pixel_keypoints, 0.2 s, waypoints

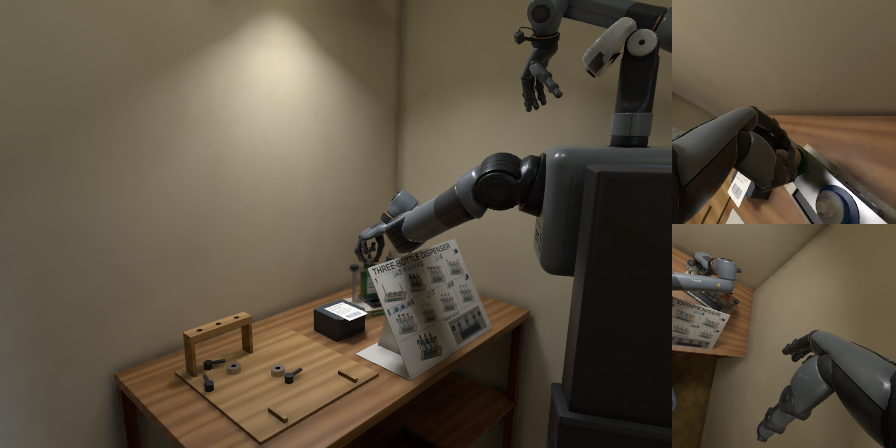R 540 -322 1208, 36 93 3, -11 1 99, 96, tips 17 -13 122, 29 106 123, 6 107 125, -18 107 121. L 117 116 1589, -1 98 22, 100 0 2, 26, tips 16 -26 123, 26 -70 124, 6 -67 124, -13 -40 60. Base. Camera 653, -1 -97 -23

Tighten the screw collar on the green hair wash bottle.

R689249501718304501693322501t500500500i500500500m500500500r500500500 L533498501537550497528548506t506464485i499518495m500516493r500499498 B500500500
